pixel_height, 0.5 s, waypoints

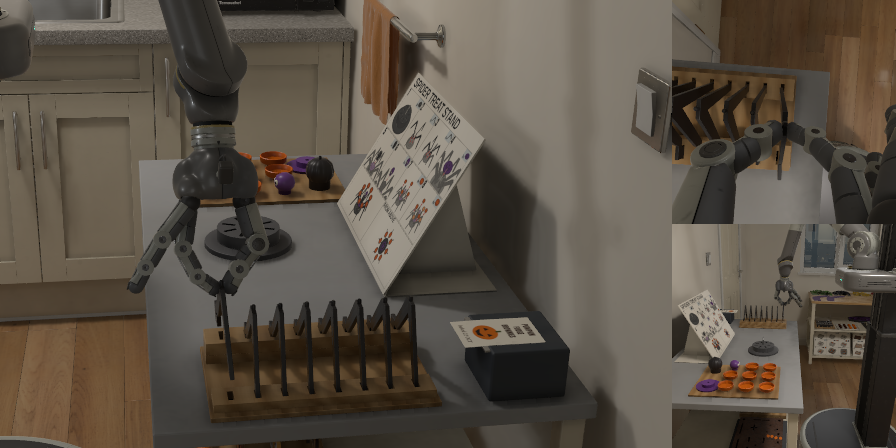R -136 625 1358, 8 92 -38, -98 0 -20, 0, tips 0 -12 175, 30 112 167, 0 10 177, -30 110 169. Base. Camera 781, 1 37 93, 100 -3 0

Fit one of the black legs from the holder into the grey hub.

R201230190499480501500t500525486i500488507m500461475r500493504 B500500500
